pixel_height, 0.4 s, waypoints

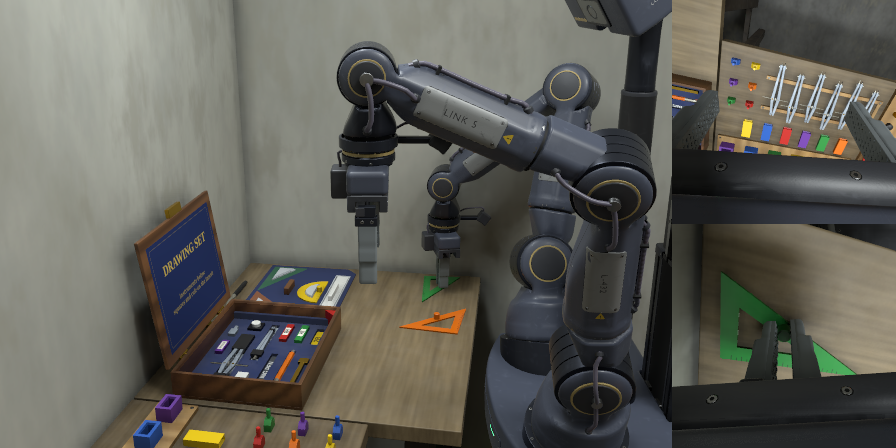R 216 678 1559, 0 100 0, 11 0 -99, 11. L 33 350 891, 0 100 0, -8 0 -100, 110. Base. Camera 695, -1 33 94, 100 3 0

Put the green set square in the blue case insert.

R436262057500500500496 L369254345 B500500500
